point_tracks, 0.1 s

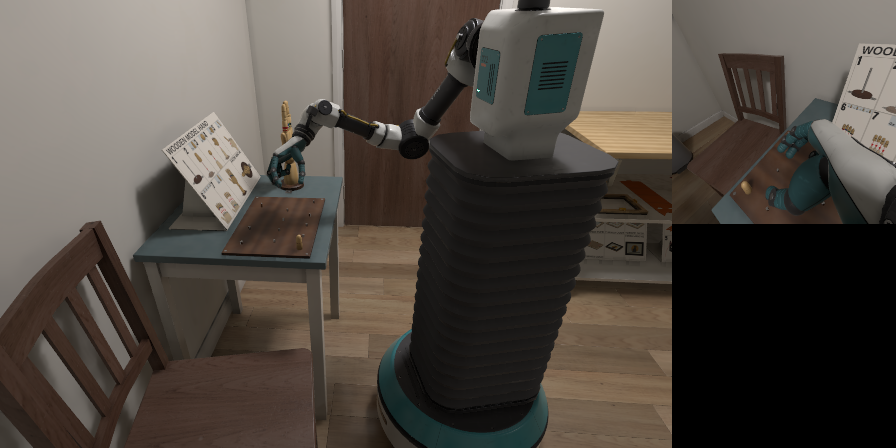R -134 -123 1162, 17 97 -17, -97 14 -20, 47, tips 15 16 124, 24 78 125, 6 77 125, -10 40 66, -21 39 60. Base. Camera 1366, -2 -87 -50
0: (282.2, 141.3, 1.183)
1: (300.0, 178.8, 1.169)
2: (276.9, 181.6, 1.155)
3: (0.015, 0.016, 0.124)
4: (0.024, 0.078, 0.125)
5: (0.006, 0.077, 0.125)
6: (-0.010, 0.040, 0.066)
7: (-0.021, 0.039, 0.060)
base: (0.000, 0.000, 0.000)

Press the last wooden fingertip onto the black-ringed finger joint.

0: (284.2, 161.7, 1.178)
1: (303.6, 199.1, 1.166)
2: (280.5, 202.6, 1.149)
